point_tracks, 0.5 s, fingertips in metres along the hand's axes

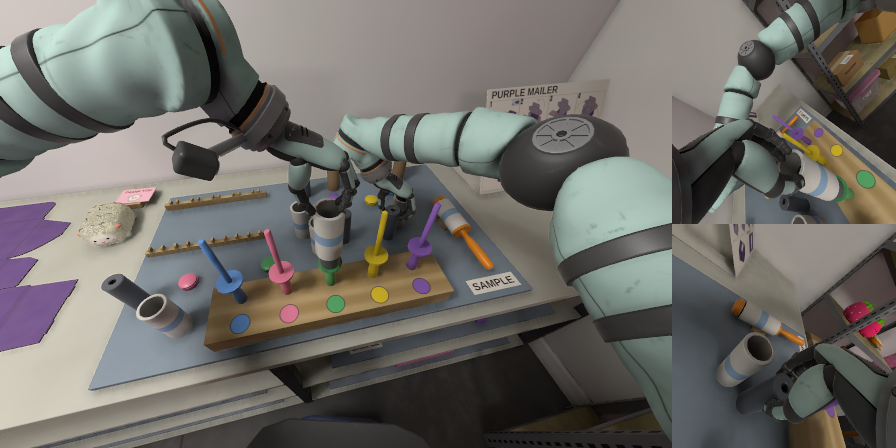R 136 -29 544, 0 68 74, 95 23 -22, 30, tips 13 17 104, 18 60 105, 3 60 105. L -13 -24 306, 5 67 74, -98 19 -11, 28, tips 13 -19 104, 18 -60 105, 3 -59 105. Base. Head 3 36. Camera 1302, -1 -68 -74
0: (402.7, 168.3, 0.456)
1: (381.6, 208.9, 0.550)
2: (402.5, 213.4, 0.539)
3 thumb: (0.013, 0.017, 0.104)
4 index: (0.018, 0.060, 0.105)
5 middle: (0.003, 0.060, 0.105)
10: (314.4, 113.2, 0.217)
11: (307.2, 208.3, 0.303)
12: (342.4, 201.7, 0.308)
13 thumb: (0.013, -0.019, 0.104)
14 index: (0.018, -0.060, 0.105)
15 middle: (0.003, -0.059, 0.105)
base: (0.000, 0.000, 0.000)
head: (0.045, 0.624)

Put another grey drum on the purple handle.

0: (402.7, 168.3, 0.456)
1: (384.7, 209.5, 0.549)
2: (399.3, 212.6, 0.541)
3 thumb: (0.012, 0.021, 0.103)
4 index: (0.018, 0.057, 0.104)
5 middle: (0.004, 0.057, 0.104)
10: (317.3, 148.6, 0.244)
11: (310.4, 226.5, 0.331)
12: (341.3, 220.5, 0.336)
14 index: (0.018, -0.058, 0.105)
head: (0.045, 0.622)
